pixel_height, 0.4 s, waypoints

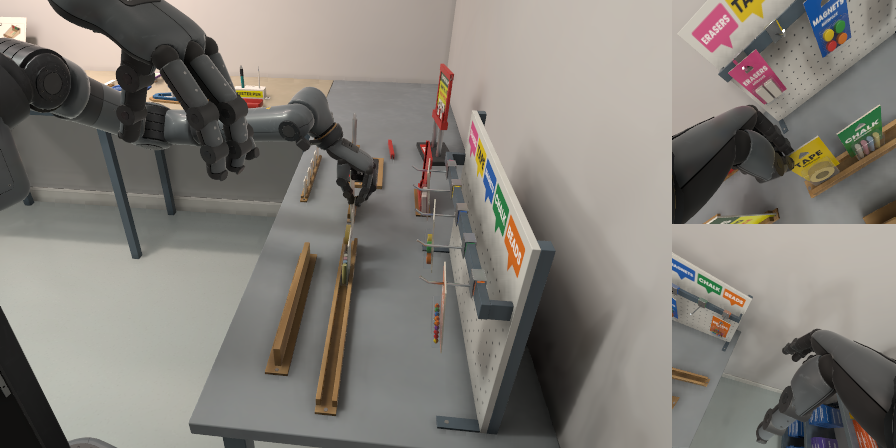R -132 152 381, 0 100 0, 92 0 -39, 96, tips 17 -13 122, 29 106 123, 6 107 125, -18 107 121. L 48 496 900, 0 100 -1, -99 1 11, 0, tips 17 -39 123, 24 -53 125, 6 -54 124, -13 -41 60. Base. Camera 638, 1 53 85, 100 -1 0

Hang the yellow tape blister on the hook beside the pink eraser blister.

R181138486t500500500 L369168222500500501500t501491497i499506498m500503499r500498496 B500500500
